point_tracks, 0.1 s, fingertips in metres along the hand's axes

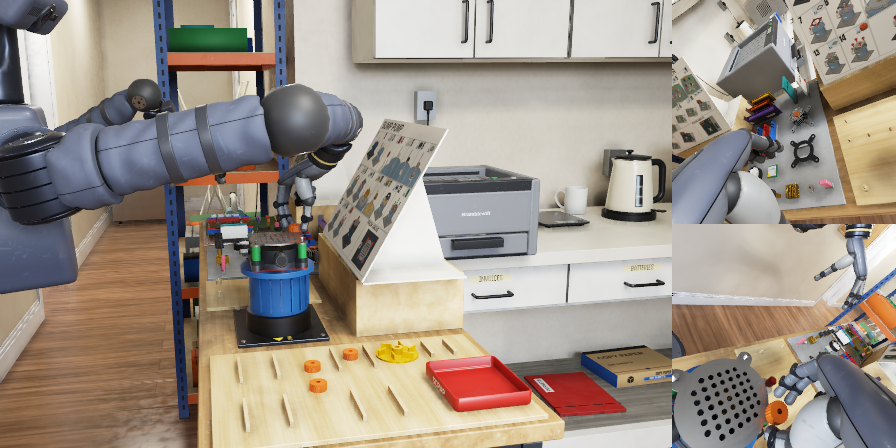R -76 -2 1264, -2 98 22, -70 -17 69, 30, tips 16 24 125, 24 69 125, 6 69 125, -10 41 63, -22 40 57. L -318 -99 1527, 1 98 20, -85 11 -52, 96, tips 15 12 123, 21 -106 124, 4 -106 125, -13 -107 122, -28 -104 102. Base. Camera 446, -1 -98 -20
0: (295.1, 159.0, 1.238)
1: (303.8, 224.1, 1.247)
2: (286.3, 219.7, 1.282)
3 thumb: (0.016, 0.024, 0.125)
4 index: (0.024, 0.069, 0.125)
5 middle: (0.006, 0.069, 0.125)
6 ring: (-0.010, 0.041, 0.063)
7 little: (-0.022, 0.040, 0.057)
10: (193.8, 127.2, 1.503)
11: (171.9, 182.0, 1.496)
12: (220.2, 177.9, 1.557)
13 thumb: (0.015, 0.012, 0.123)
14 index: (0.021, -0.106, 0.124)
15 middle: (0.004, -0.106, 0.125)
16 ring: (-0.013, -0.107, 0.122)
17 little: (-0.028, -0.104, 0.102)
base: (0.000, 0.000, 0.000)

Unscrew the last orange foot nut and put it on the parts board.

0: (293.9, 159.3, 1.235)
1: (298.6, 225.0, 1.241)
2: (291.0, 219.1, 1.287)
3 thumb: (0.015, 0.024, 0.125)
6 ring: (-0.010, 0.041, 0.065)
7 little: (-0.022, 0.040, 0.058)
10: (193.6, 127.2, 1.503)
11: (171.8, 182.0, 1.497)
12: (220.0, 177.9, 1.557)
